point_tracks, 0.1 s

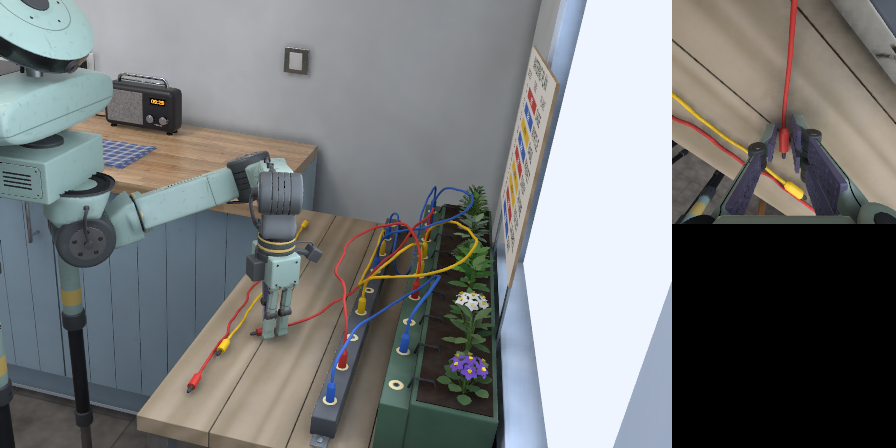R -114 174 1102, -10 91 40, 51 39 -77, 18. Base. Camera 628, 10 -91 -40
0: (274.3, 261.7, 1.054)
1: (265.8, 316.8, 1.117)
2: (275.1, 328.0, 1.087)
base: (0.000, 0.000, 0.000)

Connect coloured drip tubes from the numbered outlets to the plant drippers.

0: (274.1, 263.8, 1.056)
1: (267.8, 321.3, 1.111)
2: (272.7, 327.3, 1.096)
